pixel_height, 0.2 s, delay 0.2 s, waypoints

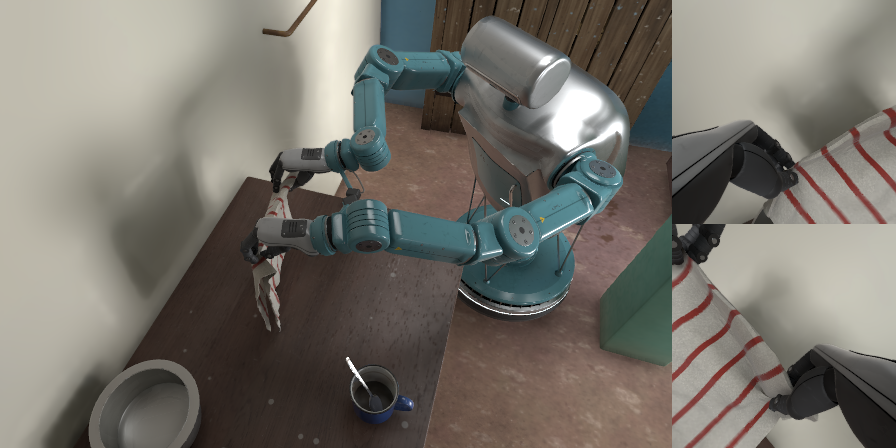R -160 720 677, -56 83 5, -82 -56 9, 0, tips 15 38 125, 22 51 126, 4 49 126. L -175 668 465, -56 83 5, 83 56 0, 0, tips 16 -40 124, 22 -52 125, 4 -51 124. Camera 903, -4 78 62, 100 5 0

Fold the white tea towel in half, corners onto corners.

R273184190500498506501t501517494i499490496m501493496 L252252241500498505500t500490497i499508497m500502499
